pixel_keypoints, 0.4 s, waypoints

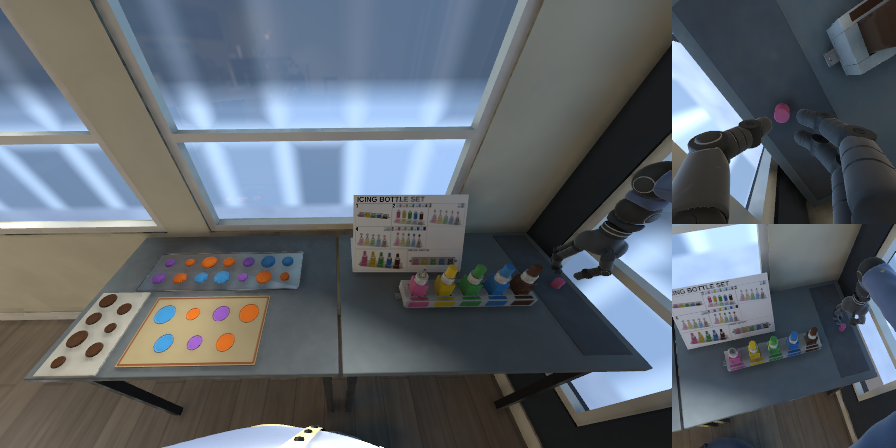R 807 162 773, -1 76 65, -82 -38 44, 31, tips 0 -27 176, 15 26 178, -15 26 178. Base. Camera 1519, -1 -75 -66

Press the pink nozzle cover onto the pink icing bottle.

R754540517739579514718567519t500500500i500500500m500500499 B500500500
